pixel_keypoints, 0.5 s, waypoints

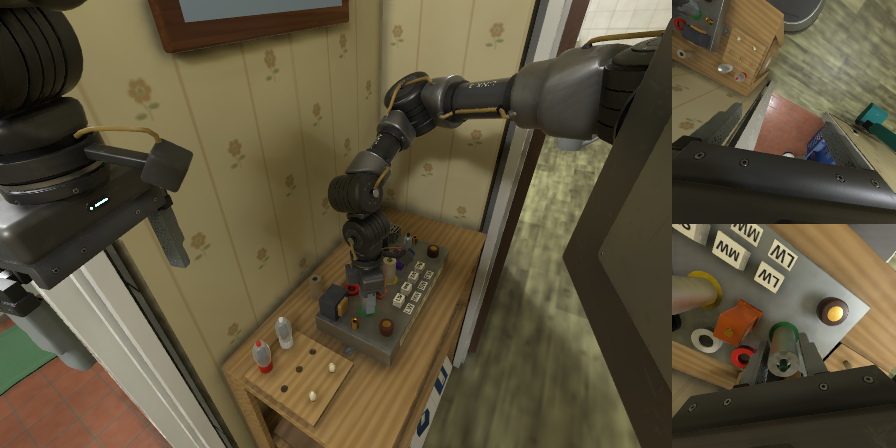R 73 181 757, 6 81 58, 20 56 -81, 39. L -188 69 300, 6 82 58, -28 57 -77, 110. Base. Camera 671, -6 -82 -58

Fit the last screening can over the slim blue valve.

R529535465526581470533609468 L229439500 B500500500
